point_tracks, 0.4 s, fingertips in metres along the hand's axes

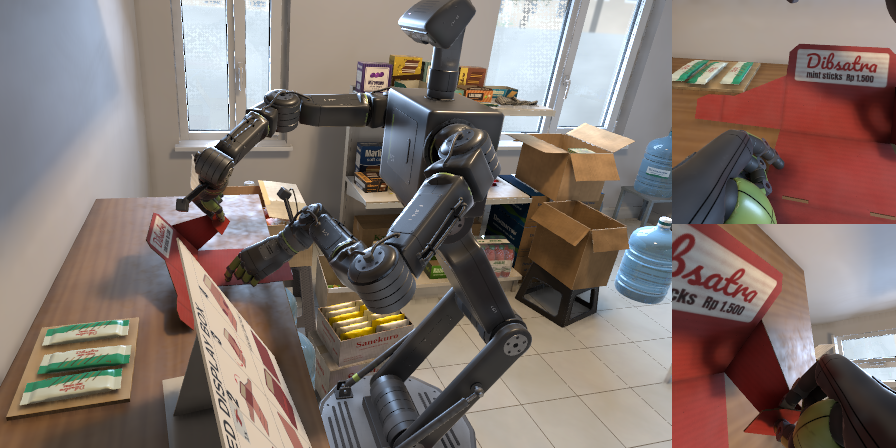R -294 -13 1201, 27 65 71, -79 -27 55, 0, tips 11 41 122, 17 51 124, 7 44 64, -10 41 57, -21 41 52. L -210 112 1116, -43 53 73, 76 -23 61, 46, tips 15 -6 124, 15 -89 125, 6 -44 74, -10 -40 66, -21 -39 59. Base. Camera 597, 7 -91 -42
0: (194.4, 183.8, 1.116)
1: (219.8, 219.0, 1.196)
2: (214.6, 216.9, 1.206)
3 thumb: (0.011, 0.041, 0.122)
4 index: (0.017, 0.051, 0.124)
5 middle: (0.007, 0.044, 0.064)
6 ring: (-0.010, 0.041, 0.057)
7 little: (-0.021, 0.041, 0.052)
10: (260.6, 245.5, 1.029)
11: (256.4, 267.1, 1.136)
12: (231.7, 275.4, 1.096)
13 thumb: (0.015, -0.006, 0.124)
14 index: (0.015, -0.089, 0.125)
15 middle: (0.006, -0.044, 0.074)
16 ring: (-0.010, -0.040, 0.066)
17 little: (-0.021, -0.039, 0.059)
base: (0.000, 0.000, 0.000)

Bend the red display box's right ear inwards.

0: (196.6, 183.7, 1.114)
1: (221.5, 220.4, 1.190)
2: (215.7, 219.0, 1.200)
3 thumb: (0.021, 0.057, 0.116)
4 index: (0.020, 0.039, 0.118)
5 middle: (0.007, 0.045, 0.063)
6 ring: (-0.010, 0.043, 0.056)
7 little: (-0.021, 0.042, 0.051)
10: (260.5, 247.4, 1.031)
11: (257.7, 268.8, 1.140)
12: (231.2, 277.8, 1.097)
13 thumb: (0.011, -0.001, 0.123)
14 index: (0.014, -0.089, 0.124)
